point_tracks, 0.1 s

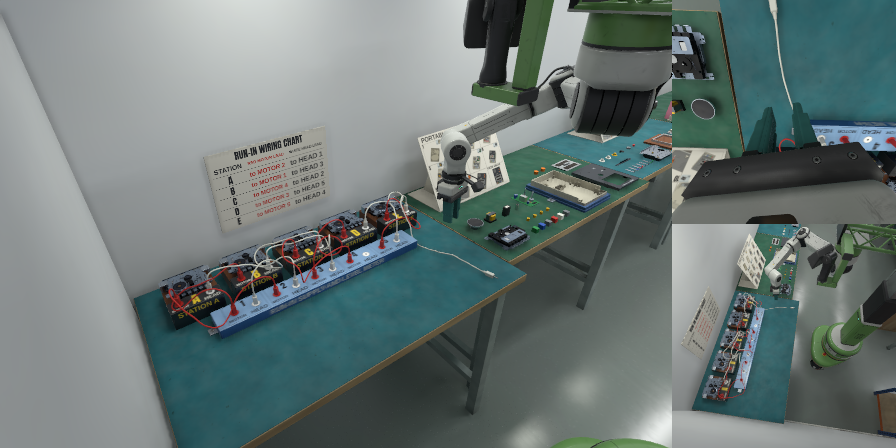R 361 -24 1239, 8 86 51, -71 41 -58, 26. Base. Camera 812, -5 -84 -53
0: (452.4, 180.4, 1.179)
1: (453.8, 212.3, 1.253)
2: (445.9, 218.2, 1.226)
base: (0.000, 0.000, 0.000)

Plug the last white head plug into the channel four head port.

0: (450.9, 190.3, 1.164)
1: (461.1, 224.1, 1.217)
2: (452.9, 230.3, 1.190)
